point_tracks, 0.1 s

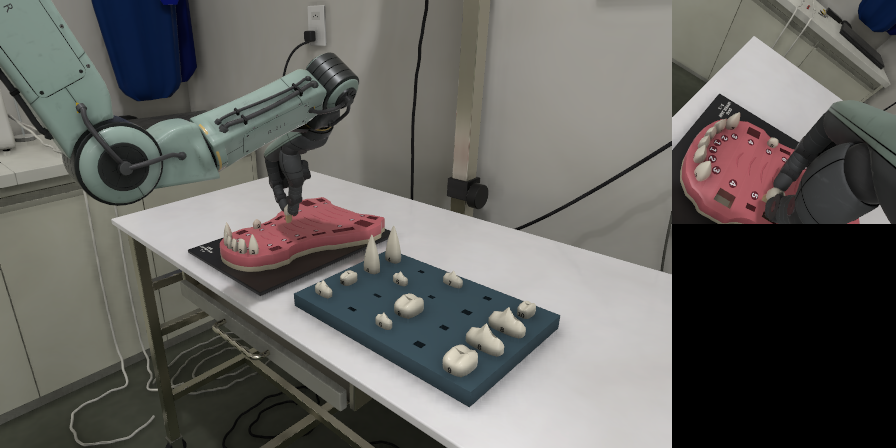R -89 -37 962, 3 93 37, -59 -28 76, 0, tips 19 44 149, 22 70 150, 8 53 78, -14 51 69. Camera 1209, -3 -93 -38
0: (283.4, 140.4, 0.917)
1: (290.7, 204.7, 0.955)
2: (285.2, 202.0, 0.970)
3: (0.019, 0.044, 0.149)
4: (0.022, 0.070, 0.150)
5: (0.008, 0.053, 0.078)
6: (-0.014, 0.051, 0.069)

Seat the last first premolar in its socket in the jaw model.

0: (281.8, 147.6, 0.927)
1: (288.9, 210.8, 0.965)
2: (283.1, 208.1, 0.979)
3: (0.020, 0.050, 0.147)
4: (0.022, 0.065, 0.148)
